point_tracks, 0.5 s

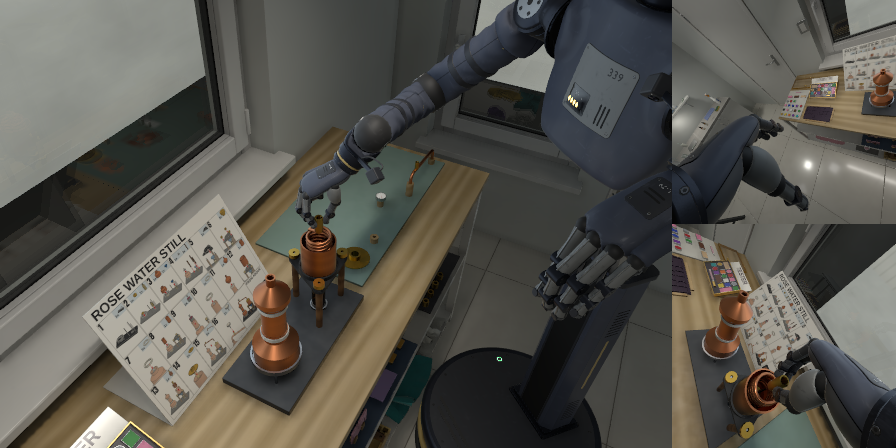R -37 -9 1184, -5 75 66, -98 10 -18, 11, tips 14 31 124, 24 57 125, 6 57 125, -10 43 56, -22 42 51. L 274 58 601, -1 75 67, 94 -21 26, 96, tips 15 12 123, 21 -106 124, 4 -106 125, -13 -107 122, -28 -104 102. Base. Camera 1077, 2 -75 -66
0: (319.0, 172.8, 1.105)
1: (324.5, 218.0, 1.187)
2: (310.1, 219.4, 1.181)
3: (0.014, 0.031, 0.124)
4: (0.024, 0.057, 0.125)
5: (0.006, 0.057, 0.125)
6: (-0.010, 0.043, 0.056)
7: (-0.022, 0.042, 0.051)
10: (631.4, 189.7, 0.521)
11: (633.9, 265.0, 0.616)
12: (544.5, 290.7, 0.586)
13: (0.015, 0.012, 0.123)
14: (0.021, -0.106, 0.124)
15: (0.004, -0.106, 0.125)
16: (-0.013, -0.107, 0.122)
17: (-0.028, -0.104, 0.102)
base: (0.000, 0.000, 0.000)

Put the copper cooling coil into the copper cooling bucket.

0: (318.7, 176.1, 1.111)
1: (321.6, 221.1, 1.192)
2: (312.4, 222.1, 1.188)
3: (0.016, 0.043, 0.121)
4: (0.022, 0.050, 0.123)
5: (0.006, 0.053, 0.123)
6: (-0.011, 0.042, 0.056)
10: (631.5, 189.9, 0.521)
11: (634.0, 265.2, 0.616)
12: (544.6, 290.9, 0.586)
